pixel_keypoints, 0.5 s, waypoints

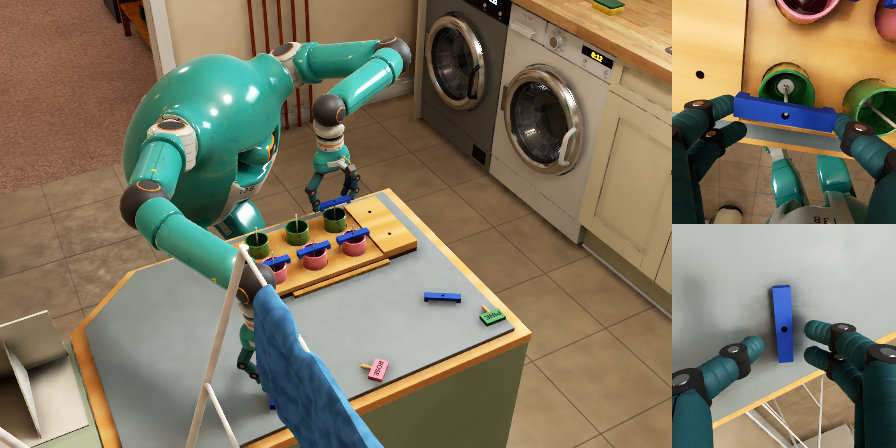R -117 284 1350, 8 79 61, 100 -5 -7, 31, tips 0 -25 146, 12 24 147, -12 24 147. L -7 -59 1699, 4 79 61, -83 37 -42, 71, tips 0 47 146, 12 -44 147, -12 -38 147. Base. Camera 1120, -2 -78 -62

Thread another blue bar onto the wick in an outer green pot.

R428658500425725500449724500t500500500i500500500m500500500 L494412511483484513510468509t500494500i500507499m500500500 B500500500
